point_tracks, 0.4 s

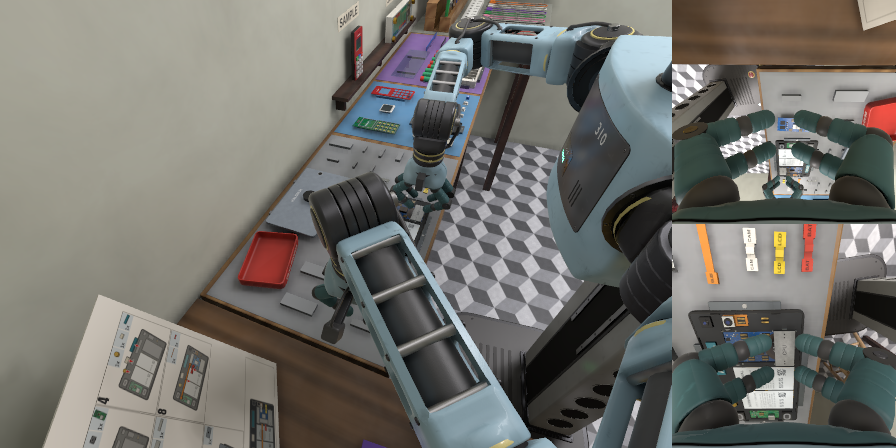R 189 -39 796, 6 68 73, 91 27 -32, 20, tips 19 -18 110, 19 18 109, -19 18 110, -19 -18 109. L 40 121 508, 11 58 80, -91 -27 32, 16, tips 19 16 109, 19 -16 109, -19 -16 109, -19 15 109. Base. Camera 586, -5 -68 -73
0: (425.7, 163.1, 0.708)
1: (410.1, 203.5, 0.802)
2: (427.4, 207.9, 0.790)
3: (0.019, -0.018, 0.110)
4: (0.019, 0.018, 0.109)
5: (-0.019, 0.018, 0.110)
6: (-0.019, -0.018, 0.109)
10: (358.0, 266.2, 0.412)
11: (351.6, 302.5, 0.514)
12: (374.6, 310.9, 0.503)
13: (0.019, 0.016, 0.109)
14: (0.019, -0.016, 0.109)
15: (-0.019, -0.016, 0.109)
16: (-0.019, 0.015, 0.109)
base: (0.000, 0.000, 0.000)

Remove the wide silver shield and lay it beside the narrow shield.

0: (425.3, 166.9, 0.705)
1: (409.5, 207.3, 0.799)
2: (426.9, 211.8, 0.787)
3: (0.019, -0.018, 0.109)
5: (-0.019, 0.018, 0.109)
10: (358.1, 266.1, 0.412)
11: (351.5, 302.3, 0.514)
12: (374.8, 310.8, 0.503)
13: (0.019, 0.016, 0.110)
16: (-0.019, 0.016, 0.109)
